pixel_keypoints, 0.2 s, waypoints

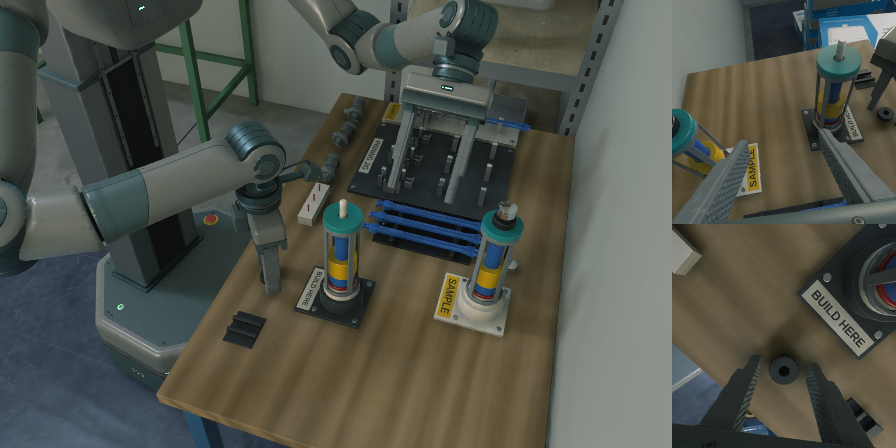R -115 83 1009, 0 71 71, 31 67 -67, 52. L 131 -55 908, -26 96 5, -93 -27 26, 78. Camera 787, 1 -71 -71

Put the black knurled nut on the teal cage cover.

R426497499429557491435587508 L605332500
